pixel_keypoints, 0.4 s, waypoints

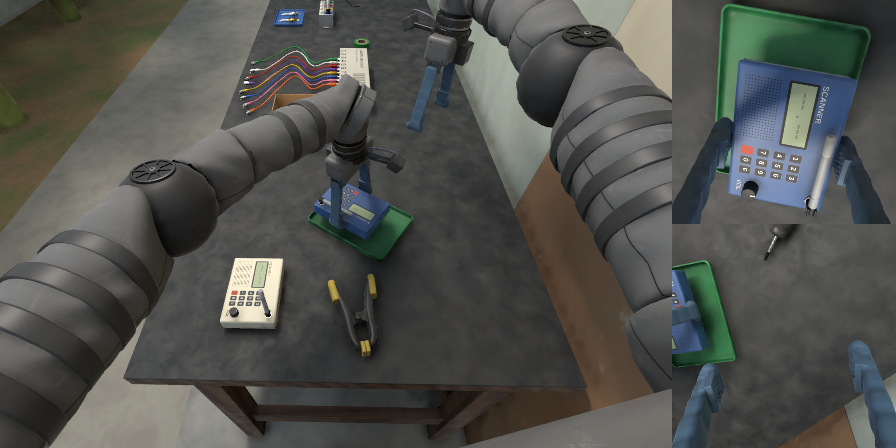R 203 -242 763, -5 70 72, 58 -56 59, 124. L 34 -45 773, 6 59 81, -57 68 -46, 99. Camera 622, 0 -64 -77

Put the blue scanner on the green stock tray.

R607247500577352500605315500 L514424524501505526529457518
